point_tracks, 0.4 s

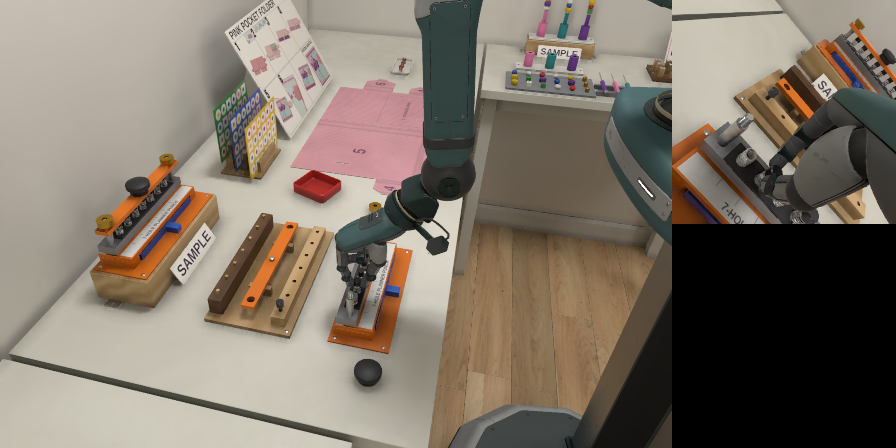R 34 90 896, -4 78 62, -99 -9 5, 2, tips 15 35 124, 16 57 126, 7 45 63. Base. Camera 1486, 0 -80 -60
0: (361.3, 220.4, 0.821)
1: (362.5, 279.0, 0.895)
2: (349.3, 277.7, 0.896)
3: (0.015, 0.035, 0.124)
4: (0.016, 0.057, 0.126)
5: (0.007, 0.045, 0.063)
base: (0.000, 0.000, 0.000)

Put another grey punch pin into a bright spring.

0: (361.3, 220.5, 0.821)
1: (363.5, 279.2, 0.895)
2: (348.2, 277.6, 0.896)
3: (0.015, 0.031, 0.124)
4: (0.016, 0.061, 0.126)
5: (0.007, 0.045, 0.062)
